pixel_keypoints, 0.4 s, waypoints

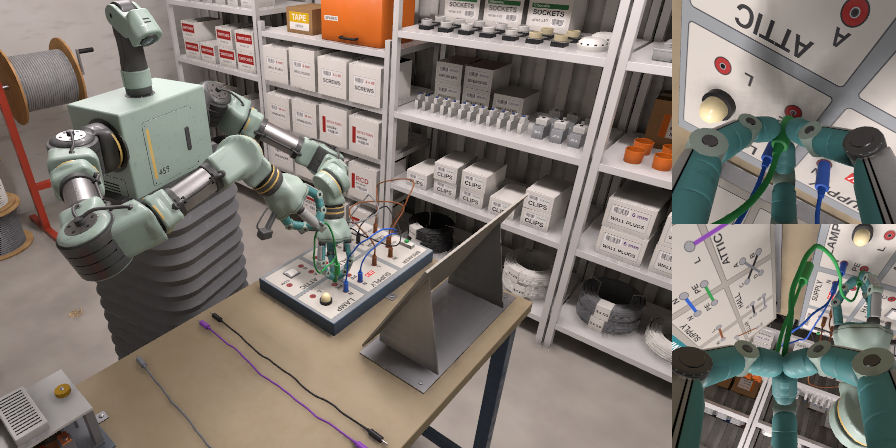R -34 1 1056, 59 51 62, -43 -45 78, 0, tips 0 -9 134, 7 4 133, -6 4 134. L -4 127 1299, 3 97 23, -20 -22 95, 7, tips 0 10 145, 10 -6 146, -11 -6 146. Base. Camera 841, -1 -86 -50

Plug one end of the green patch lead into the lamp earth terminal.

R446452500t500507495i492496493m510494492 L496511505497575508499580503t500484491i475511482m525512483 B500500500
